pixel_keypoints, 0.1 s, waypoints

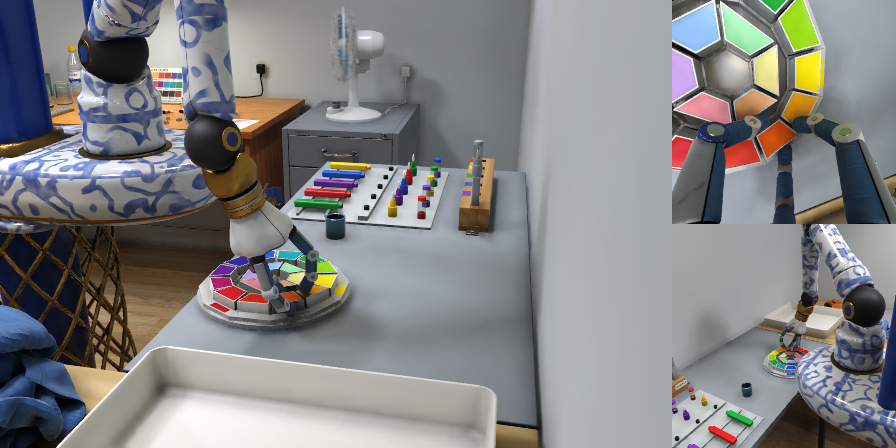R -65 99 981, 37 82 44, 70 7 -71, 33, tips 0 -27 147, 17 10 144, -24 15 147. Base. Camera 1253, -1 -94 -35

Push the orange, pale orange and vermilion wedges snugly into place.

R419485494442582496468590493t500498500i503501501m500500500 B500501500
